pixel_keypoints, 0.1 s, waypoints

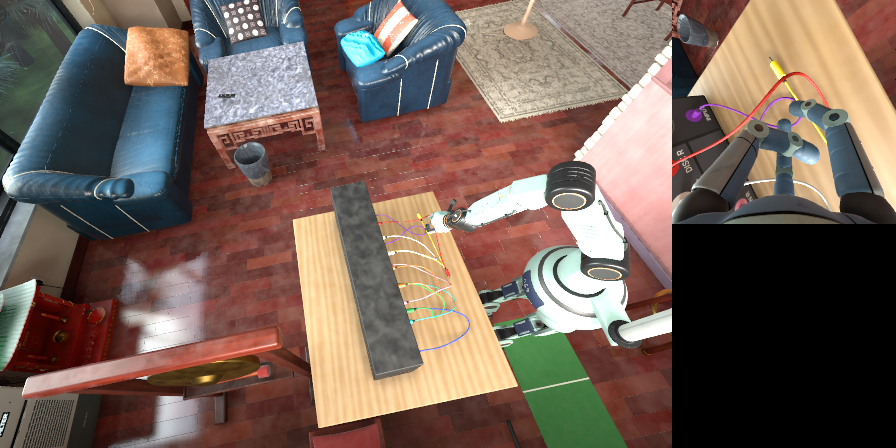R 416 -7 1332, -20 3 98, 52 85 8, 24, tips 0 29 102, 13 8 147, -13 8 147. Base. Camera 1254, -9 -51 -86

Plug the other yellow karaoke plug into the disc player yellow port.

R603498515589491515591500514t500500500i500500500m500500500 B500500500
